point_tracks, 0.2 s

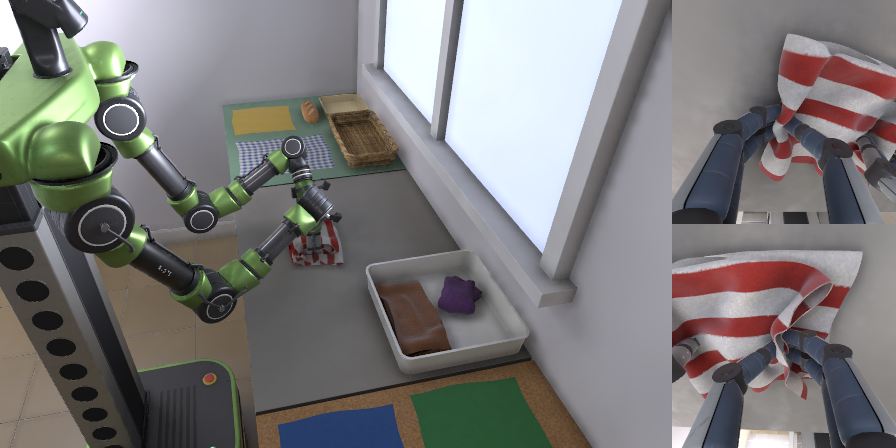R -70 70 1492, -1 74 67, 19 66 -73, 0, tips 0 -9 146, 12 7 148, -12 8 148. L -89 -2 1591, 5 86 52, 37 46 -80, 0, tips 0 7 146, 12 -9 148, -12 -10 147. Base. Camera 975, -1 -80 -60
0: (310.5, 216.1, 1.412)
1: (310.9, 244.2, 1.499)
2: (311.9, 248.8, 1.485)
3: (0.000, -0.009, 0.146)
4: (0.012, 0.007, 0.148)
5: (-0.012, 0.008, 0.148)
10: (303.8, 188.5, 1.529)
11: (307.9, 223.7, 1.583)
12: (305.9, 220.8, 1.599)
13: (0.000, 0.007, 0.146)
14: (0.012, -0.009, 0.148)
15: (-0.012, -0.010, 0.147)
base: (0.000, 0.000, 0.000)

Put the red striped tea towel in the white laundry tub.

0: (309.9, 214.3, 1.419)
1: (310.5, 243.3, 1.504)
2: (311.6, 248.3, 1.487)
3: (0.000, -0.015, 0.145)
4: (0.012, 0.016, 0.147)
5: (-0.012, 0.016, 0.147)
10: (303.8, 188.6, 1.529)
11: (307.9, 223.7, 1.583)
12: (305.9, 220.8, 1.600)
13: (0.000, -0.009, 0.139)
14: (0.012, 0.003, 0.143)
15: (-0.012, 0.001, 0.143)
